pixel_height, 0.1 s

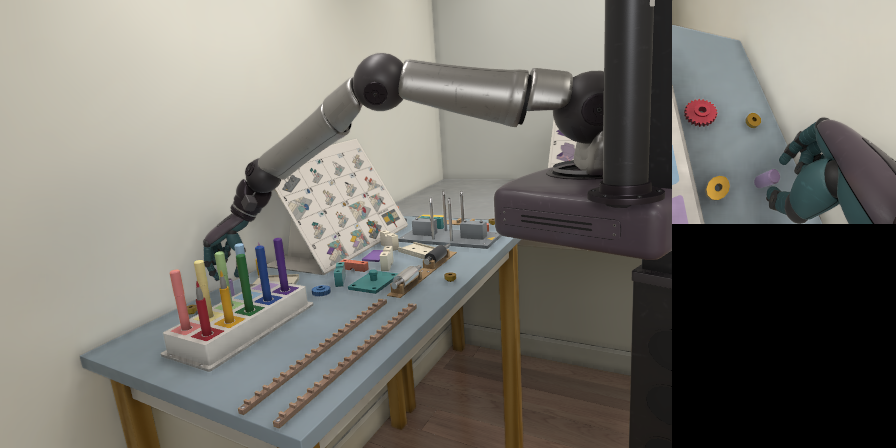R -288 361 1087, 1 100 0, -100 1 -7, 17, tips 15 24 124, 15 69 125, 6 43 74, -10 40 66, -21 39 59. Base. Camera 420, -3 25 97, 99 11 0

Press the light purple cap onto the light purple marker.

R228280040500500500499t500500500i500500500m500500500r500500500l500500499
